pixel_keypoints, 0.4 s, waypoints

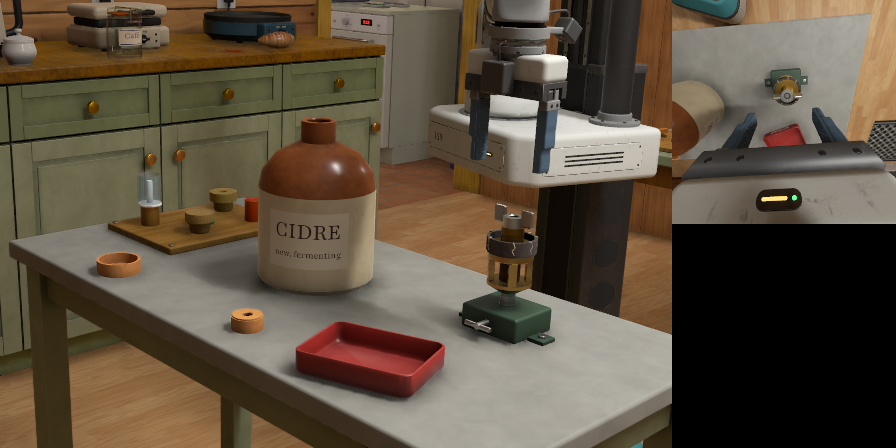R 205 -80 1180, -3 96 27, 69 22 -69, 80. Camera 455, 3 -96 -27

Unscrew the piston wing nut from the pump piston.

R679251501638394502706415501
